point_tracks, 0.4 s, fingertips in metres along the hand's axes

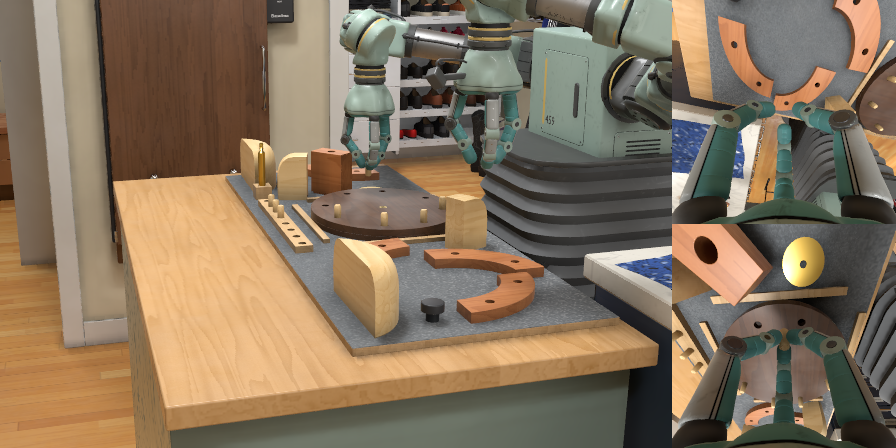R 62 -119 1796, -1 96 28, 95 9 -30, 7, tips 0 -11 146, 10 6 146, -10 6 146. L 210 -98 1332, 0 96 28, -87 -14 47, 24, tips 0 20 147, 17 -10 147, -17 -9 147. Base. Camera 479, 0 -96 -28
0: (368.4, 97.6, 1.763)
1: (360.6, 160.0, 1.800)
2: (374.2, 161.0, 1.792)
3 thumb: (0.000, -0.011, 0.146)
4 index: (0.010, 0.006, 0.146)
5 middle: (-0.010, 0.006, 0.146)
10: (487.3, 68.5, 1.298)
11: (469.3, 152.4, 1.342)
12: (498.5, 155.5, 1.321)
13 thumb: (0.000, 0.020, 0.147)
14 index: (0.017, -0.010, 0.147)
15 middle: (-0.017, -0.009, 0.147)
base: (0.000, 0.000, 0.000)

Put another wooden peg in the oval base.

0: (382.4, 109.2, 1.773)
1: (376.7, 171.2, 1.809)
2: (386.9, 171.8, 1.804)
3 thumb: (0.000, -0.003, 0.142)
4 index: (0.001, 0.000, 0.141)
5 middle: (0.000, 0.000, 0.141)
10: (487.3, 68.6, 1.298)
11: (469.2, 152.5, 1.342)
12: (498.5, 155.6, 1.321)
15 middle: (-0.017, -0.010, 0.147)
base: (0.000, 0.000, -0.001)
